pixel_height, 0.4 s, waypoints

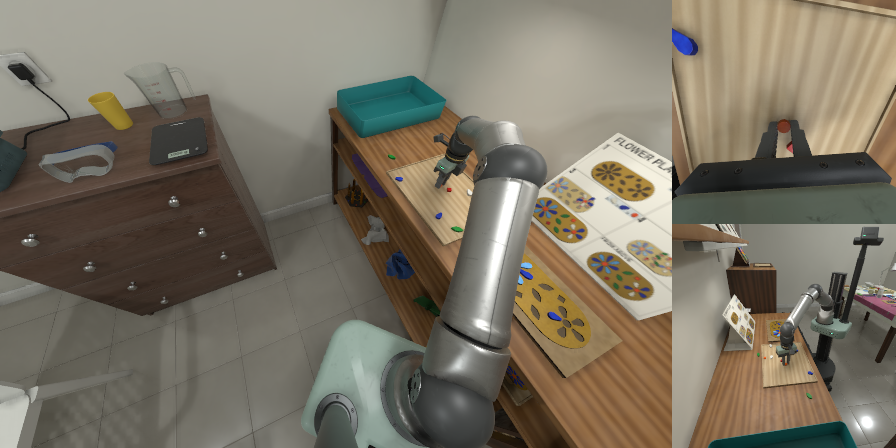R 400 616 612, 0 100 0, 81 0 58, 18. Base. Camera 641, 0 82 57, 100 0 0

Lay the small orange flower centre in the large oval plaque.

R441180036500500500496 B500500500
